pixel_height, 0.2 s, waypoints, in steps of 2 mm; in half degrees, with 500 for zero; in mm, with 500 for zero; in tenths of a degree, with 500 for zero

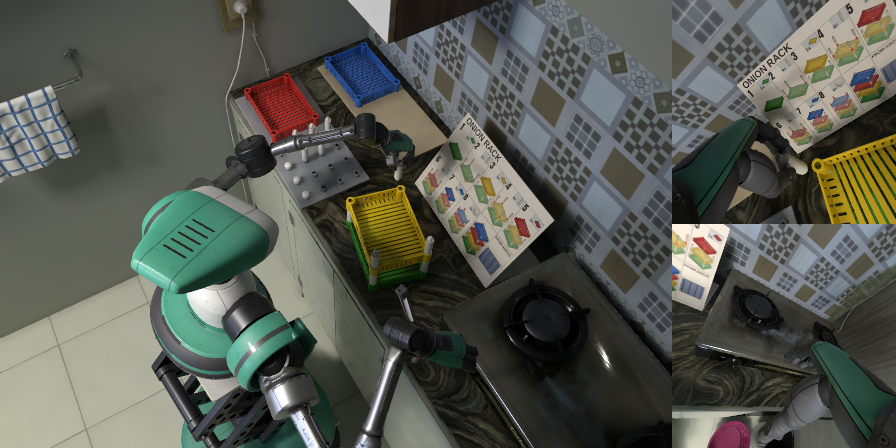R 218 1296 486, 0 100 1, 99 0 11, 96, tips 15 -12 123, 21 106 124, 4 106 125, -13 107 122, -28 104 102. L 160 1360 1076, 0 100 1, -89 0 -45, 13, tips 15 -33 124, 23 -61 125, 7 -60 125, -10 -42 56, -22 -41 51. Base. Camera 2438, -1 84 54, 100 1 0

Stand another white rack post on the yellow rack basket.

R441355571 L402170535500502500488t501484495i498509497m500508497r500500500l501501501 B500500500
